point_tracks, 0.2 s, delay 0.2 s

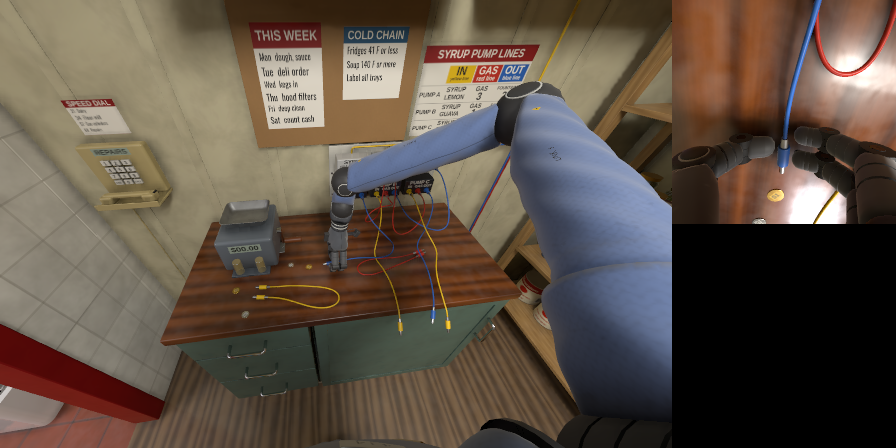R -10 155 888, -12 81 58, 24 59 -77, 20, tips 0 -22 159, 15 21 160, -15 21 160. Base. Camera 1602, 0 -76 -65
0: (336.1, 238.7, 0.819)
1: (331.3, 258.4, 0.904)
2: (333.7, 265.7, 0.872)
3: (0.000, -0.022, 0.159)
4: (0.015, 0.021, 0.160)
5: (-0.015, 0.021, 0.160)
base: (0.000, 0.000, 0.000)

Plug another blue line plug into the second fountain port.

0: (336.1, 238.8, 0.819)
1: (331.7, 259.7, 0.898)
2: (333.2, 264.5, 0.878)
3: (0.000, -0.016, 0.159)
4: (0.015, 0.013, 0.160)
5: (-0.015, 0.012, 0.160)
